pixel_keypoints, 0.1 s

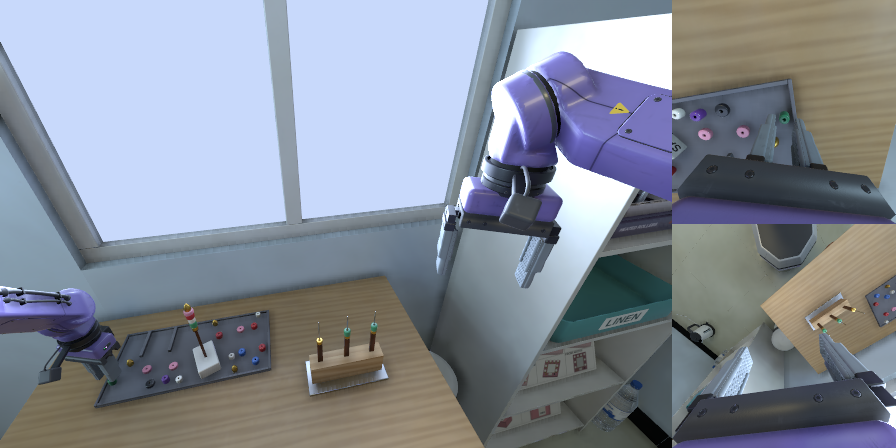R 201 62 387, 0 86 51, -97 -13 21, 94. L -550 358 673, 0 86 51, -99 -6 10, 25. Base. Camera 699, 0 -86 -51

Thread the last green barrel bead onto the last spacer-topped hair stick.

R671445500 L253681513267725512284728512 B500500500
